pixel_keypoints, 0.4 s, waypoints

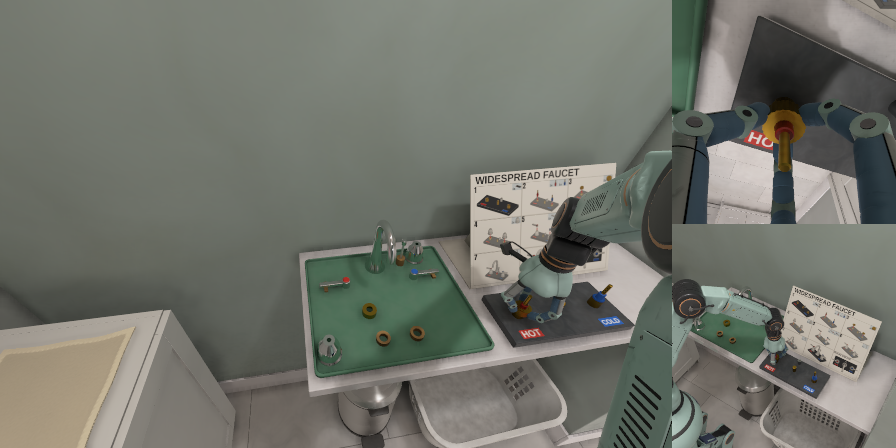R 432 192 640, 0 78 63, 100 -2 2, 26, tips 0 -21 144, 18 12 144, -18 10 144. Base. Camera 604, 0 -78 -63

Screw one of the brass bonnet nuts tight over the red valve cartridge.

R707571507671612531695634479t500537473i457474456m545475454 B500500500
